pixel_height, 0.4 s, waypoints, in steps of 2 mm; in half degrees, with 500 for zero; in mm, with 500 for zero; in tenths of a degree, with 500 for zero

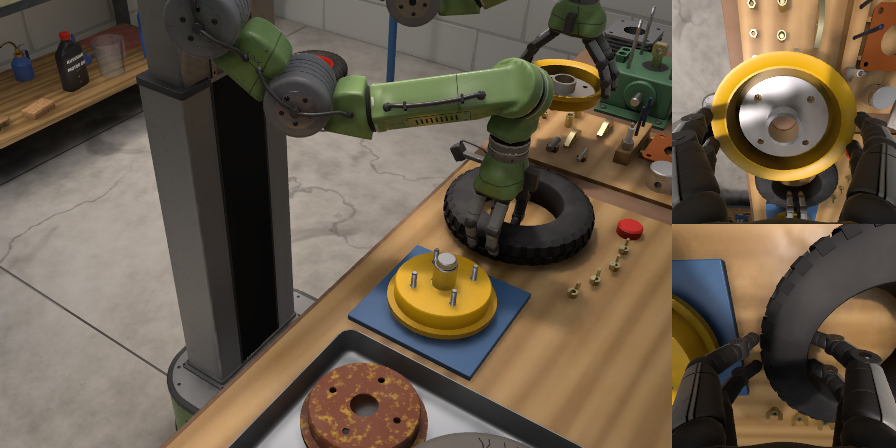R 254 713 901, 0 100 0, 58 0 81, 55, tips 18 -35 147, 18 36 147, -18 36 147, -18 -35 147. L 422 594 1209, 0 100 0, 81 1 -58, 126, tips 18 82 141, 18 -83 141, -18 -83 141, -18 82 141. Base. Camera 1566, 0 61 79, 100 0 0

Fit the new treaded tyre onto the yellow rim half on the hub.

R493231426500500500477t500543481i500444469m500444469r500555470 L564076487500500500500t498468508i503538509m502554509r502454509 B500500500
